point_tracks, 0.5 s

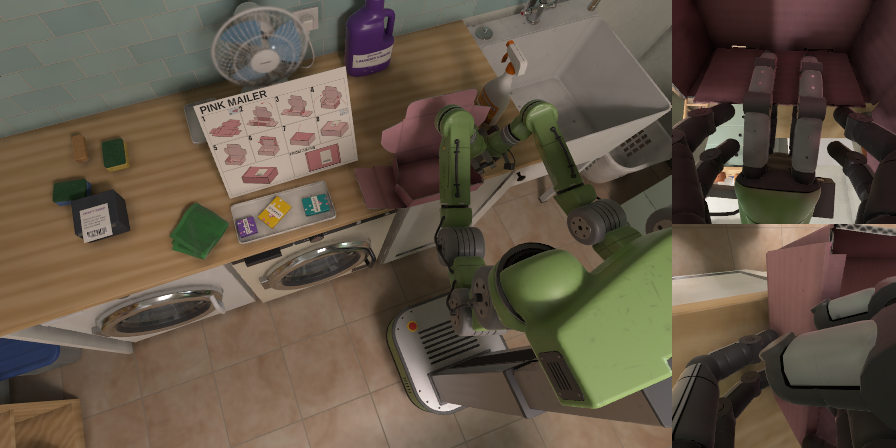R 419 -189 1255, -46 38 80, -85 8 -52, 8, tips 18 -12 145, 18 13 146, -18 13 145, -18 -11 144. L 433 -213 1195, 55 15 82, -28 -90 35, 84, tips 18 50 147, 18 -50 147, -18 -50 147, -18 50 147. Base. Camera 2021, 2 -36 -93
0: (498.0, 142.3, 1.158)
1: (471.1, 163.0, 1.262)
2: (465.0, 163.0, 1.247)
3: (0.018, -0.012, 0.145)
4: (0.018, 0.013, 0.146)
5: (-0.018, 0.013, 0.145)
6: (-0.018, -0.011, 0.144)
10: (467.9, 139.2, 1.097)
11: (472.2, 137.8, 1.213)
12: (486.2, 166.8, 1.177)
13: (0.018, 0.050, 0.147)
14: (0.018, -0.050, 0.147)
15: (-0.018, -0.050, 0.147)
16: (-0.018, 0.050, 0.147)
base: (0.000, 0.000, 0.000)

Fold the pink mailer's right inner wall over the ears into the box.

0: (498.4, 142.1, 1.157)
1: (470.4, 162.8, 1.259)
2: (466.1, 162.7, 1.249)
3: (0.018, -0.009, 0.144)
4: (0.018, 0.006, 0.143)
5: (-0.018, 0.006, 0.142)
6: (-0.018, -0.008, 0.144)
10: (467.2, 140.1, 1.101)
11: (470.6, 139.3, 1.219)
12: (484.4, 168.0, 1.183)
13: (0.019, 0.050, 0.146)
16: (-0.018, 0.050, 0.146)
